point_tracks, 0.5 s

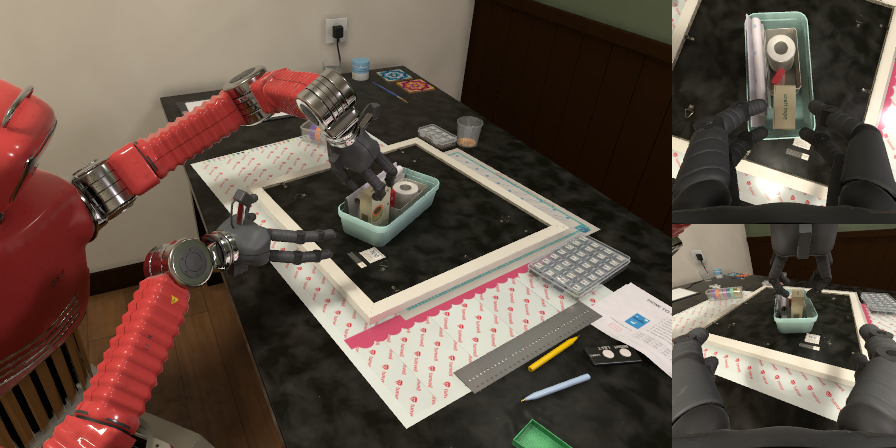R -79 1 928, 60 -24 76, 79 35 -50, 126, tips 19 -88 138, 18 88 138, -18 88 138, -18 -88 137. L 64 -79 1029, 34 49 80, 75 38 -55, 45, tips 18 34 146, 18 -27 145, -18 -27 145, -18 27 145. Camera 662, 1 -82 -57
0: (238.5, 242.2, 0.836)
1: (259.2, 209.1, 0.965)
2: (322.1, 239.0, 0.891)
3: (0.019, -0.088, 0.138)
4: (0.018, 0.088, 0.138)
5: (-0.018, 0.088, 0.138)
6: (-0.018, -0.088, 0.137)
10: (348.8, 143.9, 0.932)
11: (382.1, 187.8, 1.011)
12: (355.6, 176.3, 1.046)
13: (0.018, 0.034, 0.146)
14: (0.018, -0.027, 0.145)
15: (-0.018, -0.027, 0.145)
16: (-0.018, 0.027, 0.145)

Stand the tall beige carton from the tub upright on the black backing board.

0: (238.6, 242.3, 0.837)
1: (259.2, 209.1, 0.965)
2: (322.2, 239.0, 0.892)
10: (354.6, 156.4, 0.960)
11: (386.8, 198.5, 1.038)
12: (360.6, 186.5, 1.075)
13: (0.018, 0.031, 0.147)
14: (0.018, -0.031, 0.146)
15: (-0.018, -0.031, 0.146)
16: (-0.018, 0.031, 0.146)
